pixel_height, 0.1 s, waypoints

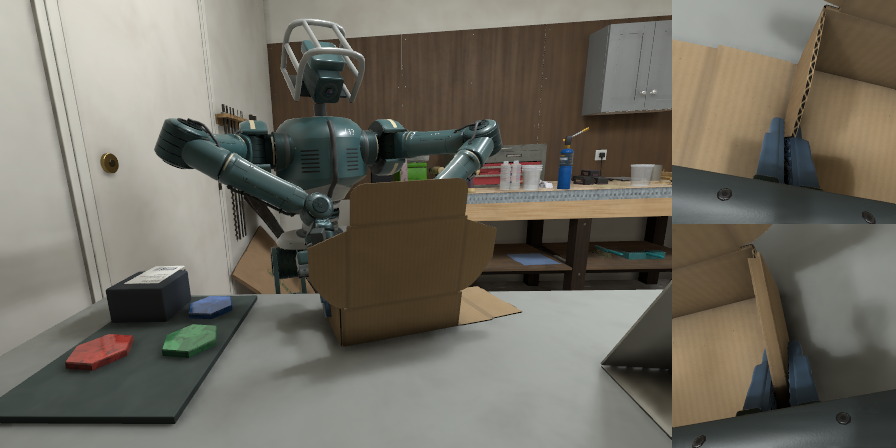R -19 294 599, 13 88 -45, -97 3 -24, 10. L 207 313 652, 11 88 -45, -97 0 -24, 3. Base. Camera 331, -1 20 98, 100 4 0

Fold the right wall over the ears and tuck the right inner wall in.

R331318019502501500496 L440305008497501499501 B500500500
